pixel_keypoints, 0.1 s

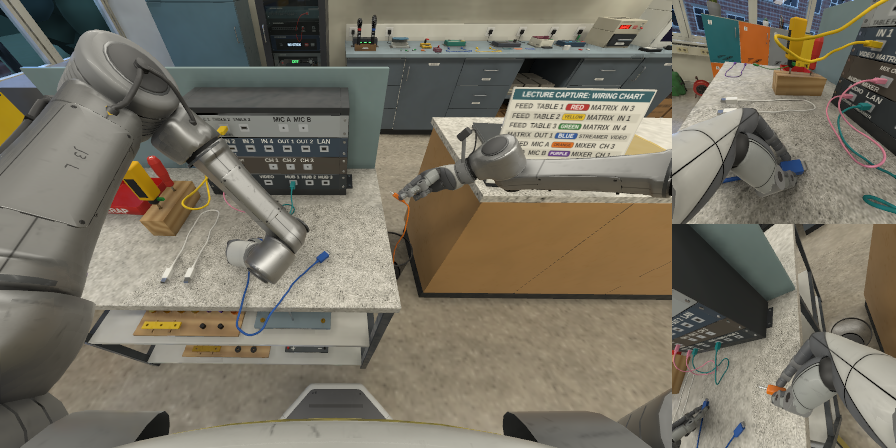R 184 -80 624, -85 51 12, 1 -21 98, 2, tips 16 35 135, 18 58 136, 7 48 67, -11 47 60. L -241 61 663, 1 0 100, 100 -2 -1, 8, tips 15 -30 135, 18 -60 135, 7 -48 72, -11 -45 63. Base. Head 0 48. Camera 1409, 0 -67 -74

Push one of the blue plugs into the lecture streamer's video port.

R603421501564456507563455494t507516496i502484494m500500500r500501500 L400537507421530506415530506t503479494i502515494m500500497r500500498 E500499
